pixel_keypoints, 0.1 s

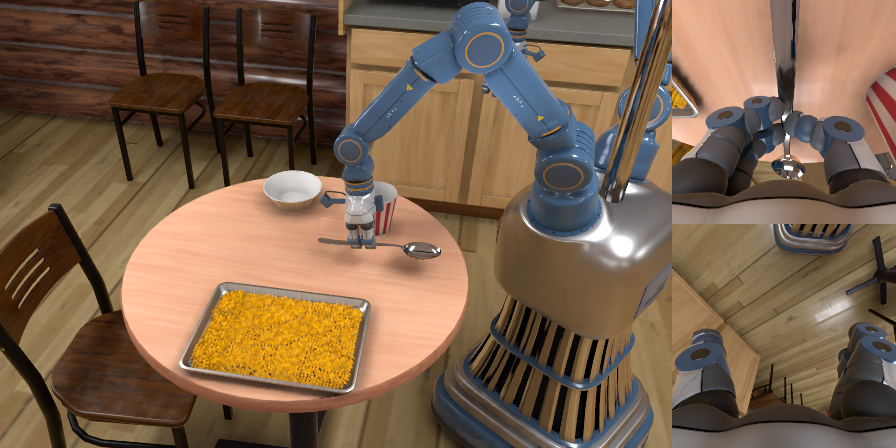R 461 -386 1716, 0 81 58, -73 40 -56, 115, tips 0 -72 116, 15 70 117, -15 70 117. L 63 32 1360, 12 88 47, 23 -48 84, 0, tips 0 12 108, 15 -9 112, -15 -9 112. Camera 1635, 0 -81 -58

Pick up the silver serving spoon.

R676220500 L522445499529517499527524499t500498498i500503498m500503498
